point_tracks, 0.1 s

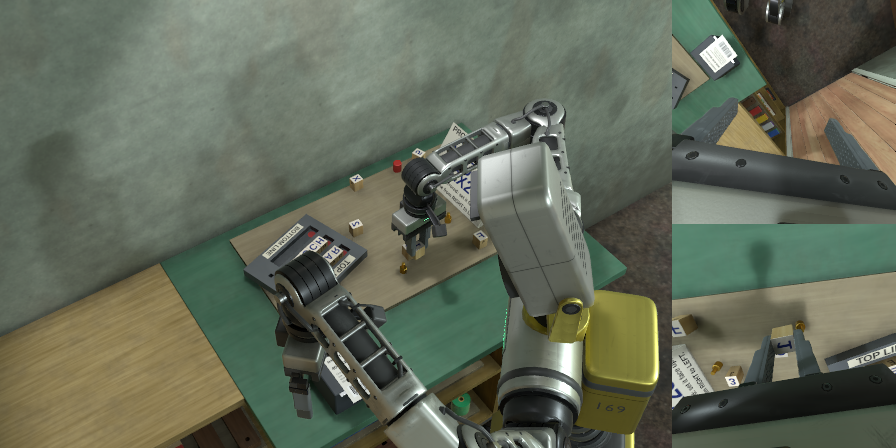R 175 47 1792, 4 67 74, -80 47 -39, 25. L -29 211 1171, 4 67 74, -23 73 -65, 110. Base. Camera 1453, -4 -67 -74
0: (418.4, 206.7, 1.703)
1: (424.2, 240.1, 1.801)
2: (408.4, 250.0, 1.783)
10: (309.0, 322.8, 1.083)
11: (302.8, 413.0, 1.129)
12: (325.1, 335.1, 1.213)
base: (0.000, 0.000, 0.000)

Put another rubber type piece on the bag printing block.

0: (395.0, 203.3, 1.701)
1: (398.3, 240.3, 1.792)
2: (390.0, 243.3, 1.788)
10: (308.4, 322.9, 1.083)
11: (302.3, 413.0, 1.129)
12: (324.6, 335.1, 1.214)
